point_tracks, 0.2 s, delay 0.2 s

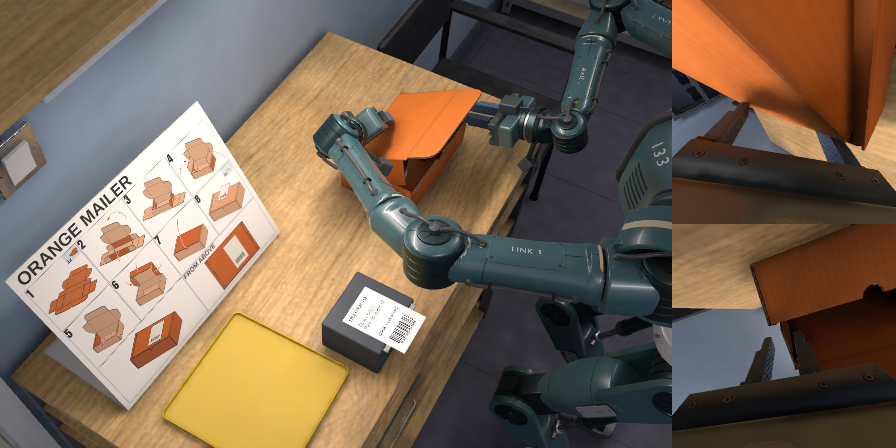R 255 -221 1456, -81 -27 52, -55 63 -55, 28. L 64 -173 1442, 31 -13 94, -76 56 33, 91. Base. Camera 1143, 0 -59 -81
0: (523.0, 122.0, 1.393)
1: (470.8, 103.5, 1.469)
2: (459.6, 116.8, 1.443)
10: (350.1, 135.0, 1.329)
11: (346.2, 150.6, 1.460)
12: (390.4, 116.6, 1.424)
base: (0.000, 0.000, 0.000)

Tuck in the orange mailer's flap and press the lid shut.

0: (533.0, 95.0, 1.385)
1: (483.0, 91.8, 1.480)
2: (472.4, 105.6, 1.455)
10: (350.4, 135.0, 1.330)
11: (346.3, 150.7, 1.461)
12: (390.6, 116.9, 1.425)
